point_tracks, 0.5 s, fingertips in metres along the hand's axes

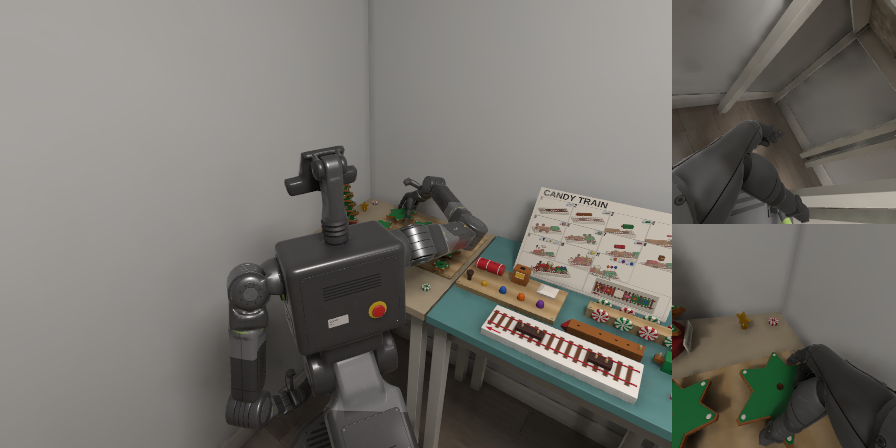R 295 -45 1650, -35 84 42, -11 -48 87, 71, tips 15 -12 123, 15 106 124, 6 43 74, -10 40 66, -21 39 59. L -13 581 1375, 97 7 22, 20 15 -97, 96, tips 15 12 123, 21 -106 124, 4 -106 125, -13 -107 122, -28 -104 102. Base. Camera 1670, -6 -87 -49
0: (413.7, 189.0, 1.600)
1: (404.5, 217.6, 1.611)
2: (399.1, 208.1, 1.690)
3 thumb: (0.015, -0.012, 0.123)
4 index: (0.015, 0.106, 0.124)
5 middle: (0.006, 0.043, 0.074)
6 ring: (-0.010, 0.040, 0.066)
7 little: (-0.021, 0.039, 0.059)
10: (298.9, 381.5, 1.349)
11: (334.5, 390.1, 1.319)
12: (328.4, 372.5, 1.431)
13 thumb: (0.015, 0.012, 0.123)
14 index: (0.021, -0.106, 0.124)
15 middle: (0.004, -0.106, 0.125)
16 ring: (-0.013, -0.107, 0.122)
17 little: (-0.028, -0.104, 0.102)
base: (0.000, 0.000, 0.000)

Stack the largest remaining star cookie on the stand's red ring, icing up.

0: (413.6, 188.9, 1.600)
1: (404.0, 216.7, 1.618)
2: (399.5, 208.8, 1.683)
3 thumb: (0.015, -0.002, 0.125)
4 index: (0.015, 0.095, 0.126)
10: (298.9, 381.5, 1.349)
11: (334.6, 390.1, 1.319)
12: (328.4, 372.5, 1.431)
